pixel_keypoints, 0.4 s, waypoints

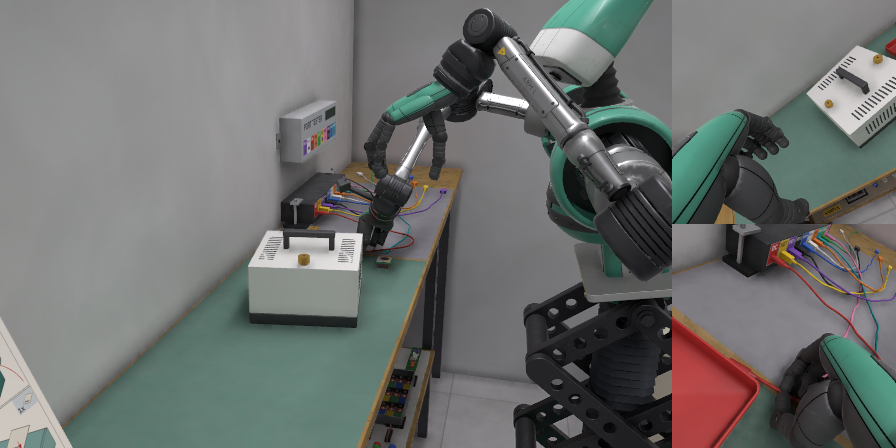R 47 71 1566, -30 91 29, 2 -30 95, 0, tips 18 37 106, 19 51 108, 7 44 66, -10 41 58, -21 40 52. L 107 -81 1019, -1 95 30, 97 8 -22, 61, tips 15 -9 125, 21 -85 126, 4 -85 125, -12 -86 122, -27 -87 110. Base. Camera 538, 1 -95 -30

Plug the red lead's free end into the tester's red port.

R538462522517531524517527523t500503498i501497498m500501499r499502499l500500499 L574295500600420500543415501t500500500i500501500m500500500r500500500l500500500 B500500500
